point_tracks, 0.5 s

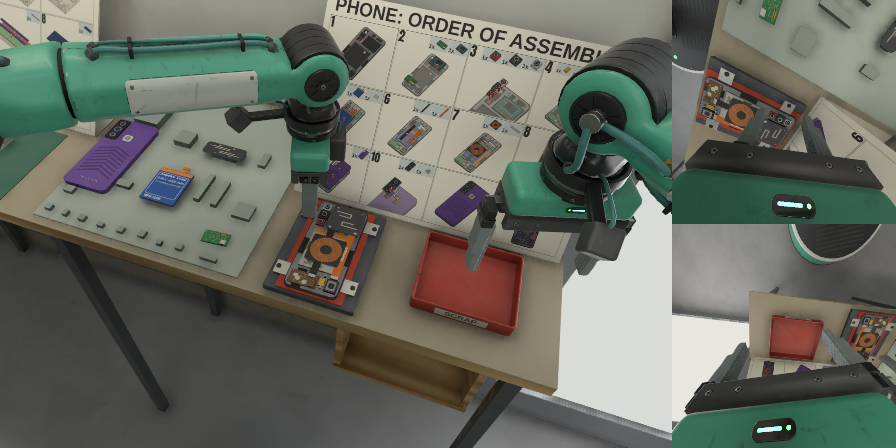R 207 38 540, -5 64 76, -100 -4 -2, 110. L -37 -46 730, -5 64 77, 0 -77 64, 54. Camera 594, 5 -64 -77
0: (574.1, 178.9, 0.449)
1: (588.3, 261.0, 0.542)
2: (468.1, 255.8, 0.539)
10: (310.4, 126.1, 0.638)
11: (310.3, 173.5, 0.754)
12: (308.5, 210.8, 0.706)

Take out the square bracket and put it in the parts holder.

0: (574.0, 179.0, 0.449)
1: (588.2, 261.1, 0.542)
2: (468.1, 255.9, 0.539)
10: (347.3, 142.4, 0.638)
11: (348.9, 188.5, 0.753)
12: (334.3, 224.5, 0.706)
